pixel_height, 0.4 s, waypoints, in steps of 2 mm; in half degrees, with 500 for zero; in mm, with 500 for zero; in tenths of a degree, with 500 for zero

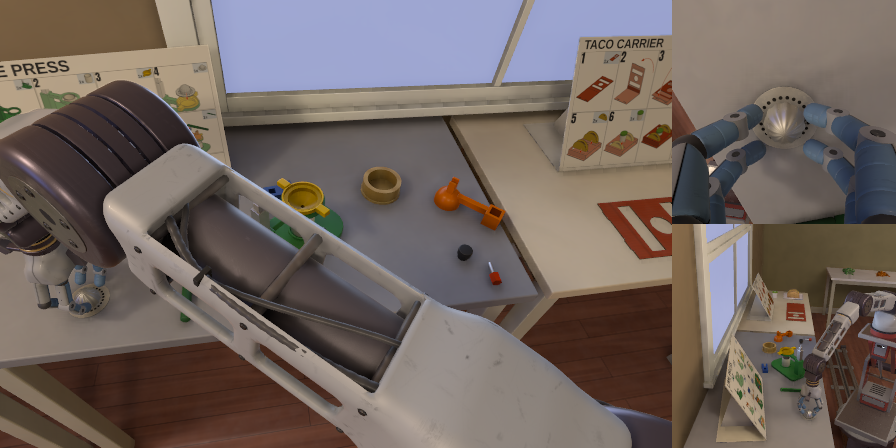R -424 682 389, 0 100 -1, 10 1 100, 34, tips 19 -25 146, 18 25 146, -18 26 146, -18 -25 146. Base. Camera 1565, 5 76 64, 100 -6 0

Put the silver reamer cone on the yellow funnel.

R084295435500500500492t500504500i500496500m500496500r500504500 B500500500
